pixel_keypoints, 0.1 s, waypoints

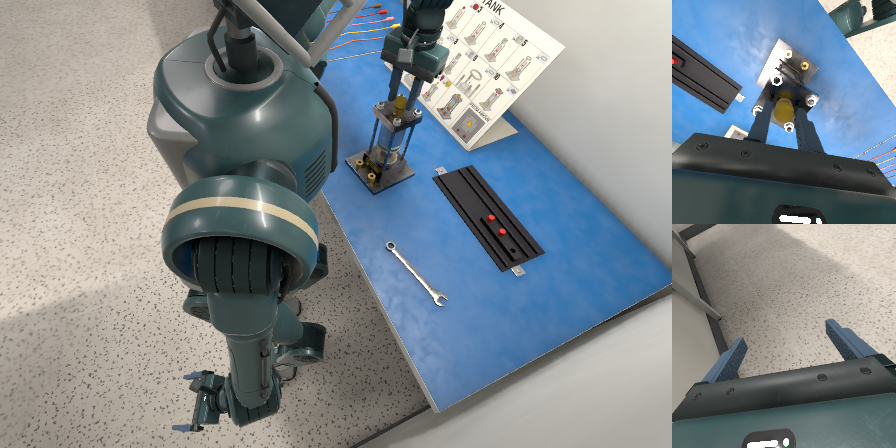R -407 474 955, -86 27 42, 1 -84 55, 110. L 135 -256 731, -8 55 83, -79 -54 28, 32. Base. Camera 1568, 9 -54 -84

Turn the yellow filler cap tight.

R380759500342804500354724500 L580226499552311485577313512 B500500500
